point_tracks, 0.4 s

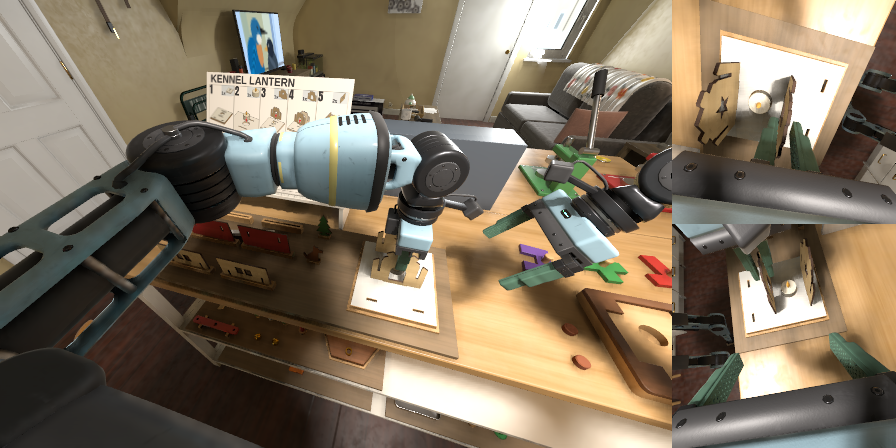R 291 54 397, -55 52 66, 25 -65 72, 110. L 131 72 447, -1 74 68, -26 65 -71, 16. Base. Head 15 42. Camera 1263, 0 -74 -67
0: (586.1, 217.5, 0.318)
1: (510.3, 284.5, 0.350)
2: (490.1, 229.1, 0.444)
10: (415.8, 212.7, 0.366)
11: (400.4, 266.1, 0.434)
12: (401.2, 252.1, 0.460)
base: (0.000, 0.000, 0.000)
head: (0.262, 0.733)

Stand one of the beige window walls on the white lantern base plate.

0: (586.4, 217.3, 0.318)
1: (510.5, 284.4, 0.350)
2: (490.3, 229.0, 0.443)
10: (418.0, 205.4, 0.356)
11: (401.9, 261.3, 0.424)
12: (402.7, 247.2, 0.450)
